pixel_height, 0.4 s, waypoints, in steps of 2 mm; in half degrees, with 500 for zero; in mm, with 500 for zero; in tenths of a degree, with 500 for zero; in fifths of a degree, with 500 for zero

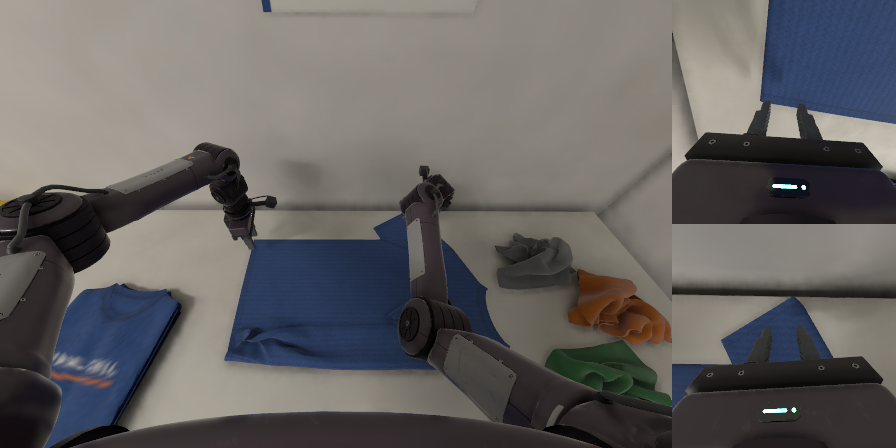R 247 621 559, -1 90 44, 100 -3 9, 35. L -251 620 456, 1 100 1, 10 1 -100, 38. Base. Head 0 50. Camera 1480, 0 77 64, 100 0 0

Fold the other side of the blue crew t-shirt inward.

R406210416501511504500 L255237414495512501500
